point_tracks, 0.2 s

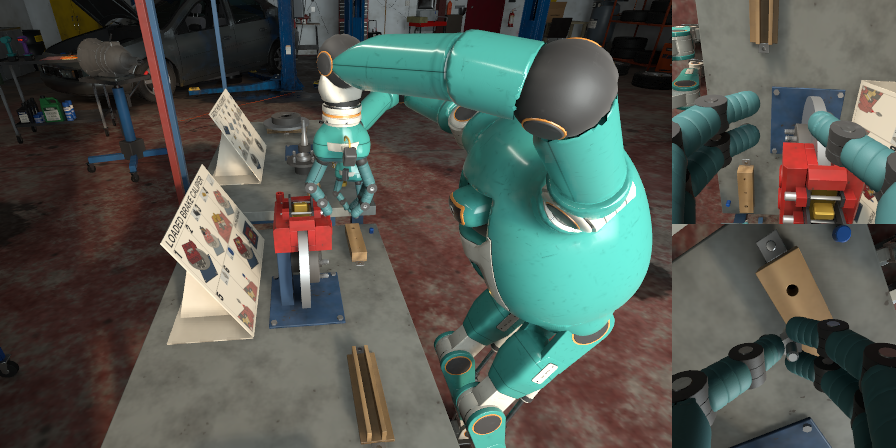R 40 -55 1252, 0 87 49, 94 17 -31, 0, tips 0 -8 145, 12 9 146, -12 8 146. L 9 -30 707, 0 87 49, -100 5 -8, 30, tips 0 24 145, 12 -23 147, -12 -23 147. Base. Camera 686, -1 -87 -49
0: (348.8, 168.0, 1.193)
1: (345.1, 204.5, 1.255)
2: (351.3, 205.6, 1.248)
3: (0.000, -0.008, 0.145)
4: (0.012, 0.009, 0.146)
5: (-0.012, 0.008, 0.146)
10: (340.7, 137.8, 0.648)
11: (325.8, 206.4, 0.705)
12: (354.6, 205.1, 0.709)
13: (0.000, 0.024, 0.145)
14: (0.012, -0.023, 0.147)
15: (-0.012, -0.023, 0.147)
base: (0.000, 0.000, 0.000)

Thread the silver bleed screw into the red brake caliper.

0: (342.7, 155.6, 1.147)
1: (339.0, 194.4, 1.207)
2: (345.7, 195.1, 1.203)
3: (0.000, 0.003, 0.140)
4: (0.012, 0.000, 0.142)
5: (-0.012, -0.001, 0.142)
10: (340.5, 138.0, 0.648)
11: (325.6, 206.6, 0.705)
12: (354.5, 205.3, 0.709)
